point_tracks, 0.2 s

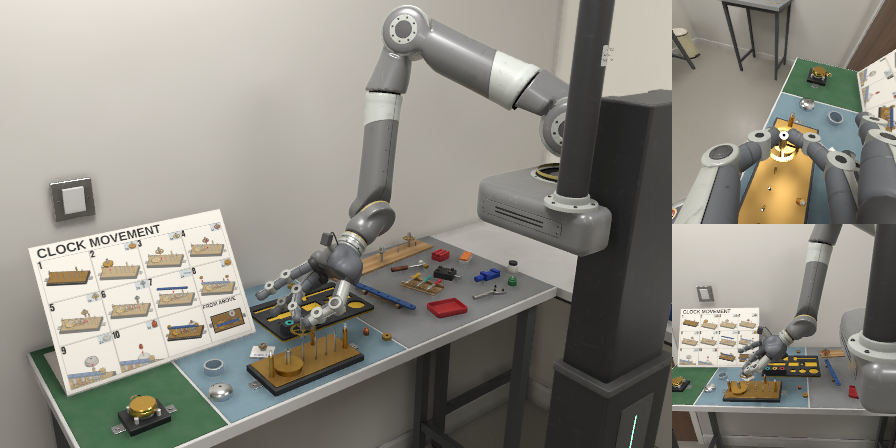R -64 188 1284, -52 75 -41, -79 -24 57, 6, tips 0 -17 176, 30 101 174, 0 13 178, -30 94 176. Camera 1599, 0 -94 -34
0: (334.4, 269.0, 1.333)
1: (308.8, 316.9, 1.277)
2: (299.0, 312.7, 1.292)
3: (0.000, -0.017, 0.176)
4: (0.030, 0.101, 0.174)
5: (0.000, 0.013, 0.178)
6: (-0.030, 0.094, 0.176)

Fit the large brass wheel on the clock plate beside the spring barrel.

0: (334.0, 271.4, 1.334)
1: (307.2, 318.8, 1.279)
2: (299.8, 315.7, 1.291)
3: (0.000, -0.006, 0.172)
4: (0.030, 0.100, 0.174)
5: (0.000, -0.004, 0.171)
